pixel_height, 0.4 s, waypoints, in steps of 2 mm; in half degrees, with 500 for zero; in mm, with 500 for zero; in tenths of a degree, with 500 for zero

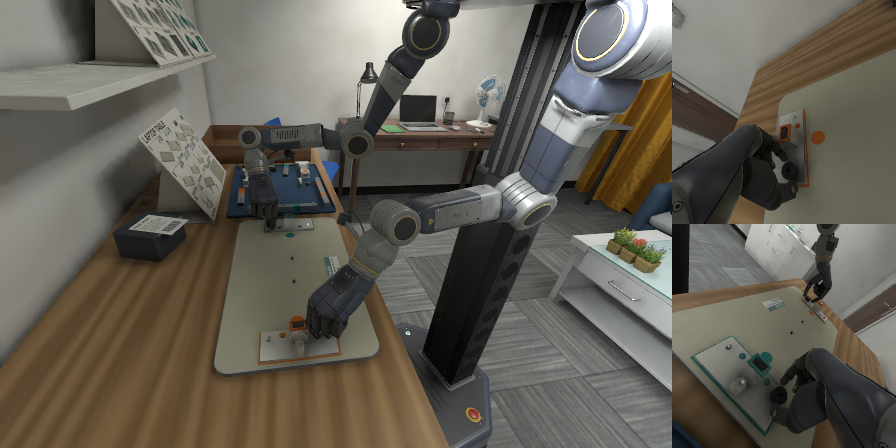R -169 462 783, 0 100 0, 39 0 -92, 18, tips 15 24 124, 15 70 126, 7 44 74, -10 40 66, -21 39 60. L 10 461 398, -1 100 1, 81 0 58, 17, tips 15 -24 124, 16 -69 125, 7 -43 74, -10 -40 66, -21 -40 59. Base. Camera 1298, 3 51 86, 100 -5 0

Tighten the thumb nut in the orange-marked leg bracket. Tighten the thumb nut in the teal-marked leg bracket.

R269221416500486499501t499500500i500500500m500500500r500500500l500500500 L327327417499483499499t500500500i500501500m500500500r500500500l500500500 B500500500
